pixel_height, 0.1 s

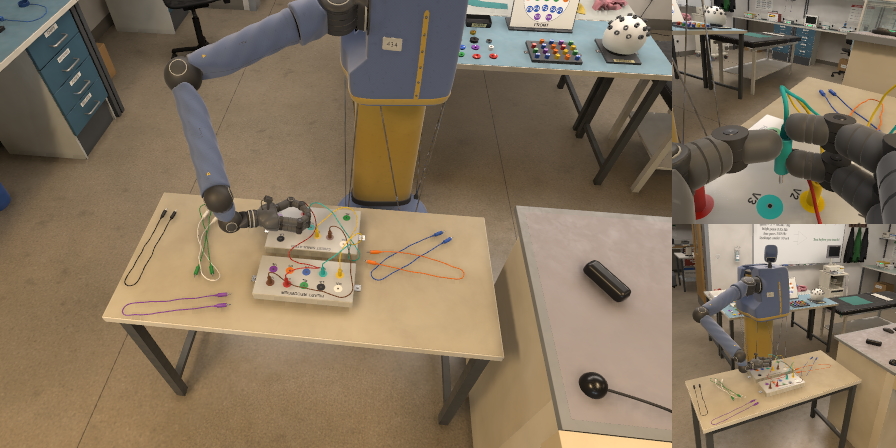R -94 1127 1000, 95 15 28, 29 -6 -95, 2, tips 0 -13 159, 15 10 160, -15 12 161. Base. Camera 1249, 0 77 64, 100 0 0

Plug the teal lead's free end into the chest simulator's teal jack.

R308216096502499499498t500519487i500486491m500483490 B500500500
